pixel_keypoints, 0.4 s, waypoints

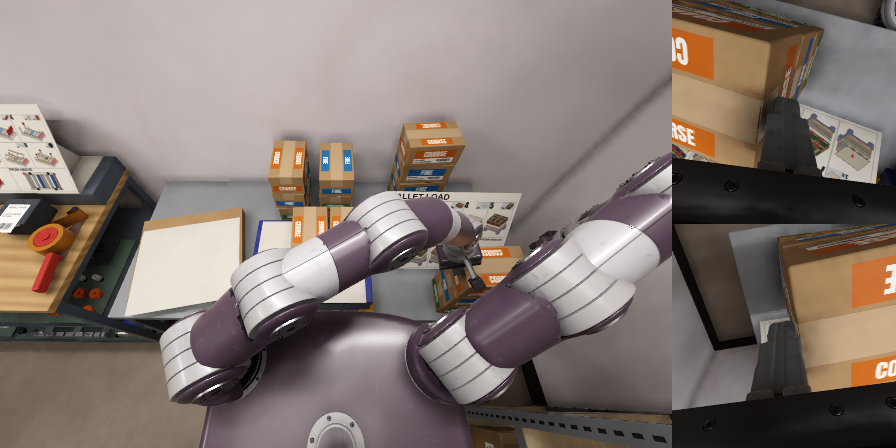R 528 114 741, -6 52 85, -100 -1 -7, 0. L 326 123 743, 31 49 81, -95 18 25, 0. Base. Head 0 58. Camera 945, 0 -53 -85

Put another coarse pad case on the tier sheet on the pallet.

R730525474 L627533474619563478628560478 B500500500 E499500
